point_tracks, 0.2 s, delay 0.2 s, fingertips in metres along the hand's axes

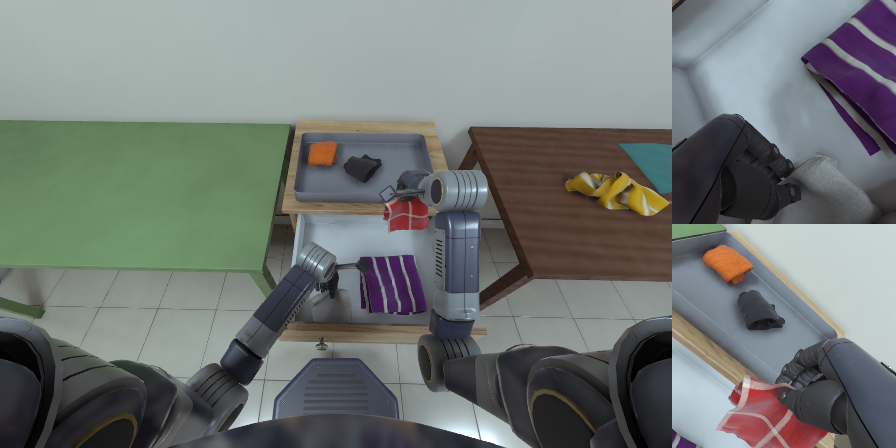R 172 -51 653, 0 48 88, -7 -87 48, 0, tips 16 61 119, 21 74 125, 4 72 125, -12 69 122, -27 71 109. L -10 197 759, 7 85 52, -3 52 -85, 0, tips 15 -38 126, 21 -52 126, 1 -50 126, -13 -47 122, -28 -48 109. Base. Head 0 56. Camera 1490, 0 -56 -83
0: (416.6, 171.2, 0.548)
1: (404.1, 205.9, 0.648)
2: (402.6, 199.3, 0.658)
3 thumb: (0.016, 0.061, 0.119)
4 index: (0.021, 0.074, 0.125)
5 middle: (0.004, 0.072, 0.125)
6 ring: (-0.012, 0.069, 0.122)
7 little: (-0.027, 0.071, 0.109)
10: (328.4, 258.4, 0.697)
11: (331.6, 293.1, 0.750)
12: (331.9, 288.1, 0.767)
13 thumb: (0.015, -0.038, 0.126)
14 index: (0.021, -0.052, 0.126)
15 middle: (0.001, -0.050, 0.126)
16 ring: (-0.013, -0.047, 0.122)
17 little: (-0.028, -0.048, 0.109)
base: (0.000, 0.000, 0.000)
head: (-0.001, 0.978)

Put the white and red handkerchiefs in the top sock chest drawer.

0: (416.5, 171.2, 0.548)
1: (404.1, 206.0, 0.648)
2: (402.5, 199.3, 0.658)
3 thumb: (0.019, 0.079, 0.108)
4 index: (0.021, 0.059, 0.121)
5 middle: (0.004, 0.065, 0.123)
10: (328.4, 250.6, 0.730)
11: (331.8, 286.8, 0.773)
12: (332.1, 282.5, 0.791)
13 thumb: (0.019, -0.076, 0.106)
14 index: (0.019, -0.031, 0.116)
15 middle: (0.005, -0.039, 0.120)
17 little: (-0.028, -0.049, 0.109)
base: (0.000, 0.000, -0.001)
